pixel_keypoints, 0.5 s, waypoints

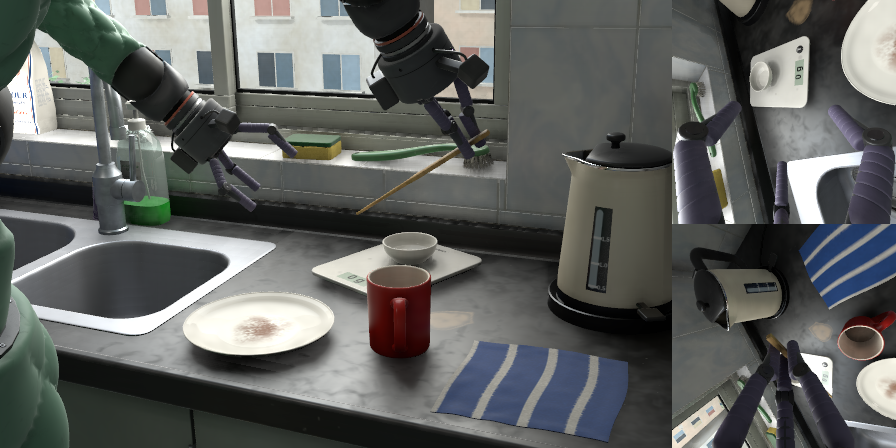R 158 -96 1069, 53 72 45, -32 66 -68, 10. L -98 -58 1312, 74 63 23, -31 63 -71, 102. Camera 505, -4 -95 -31

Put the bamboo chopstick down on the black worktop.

R611390453626513465616527475 L370360500417478500448404500
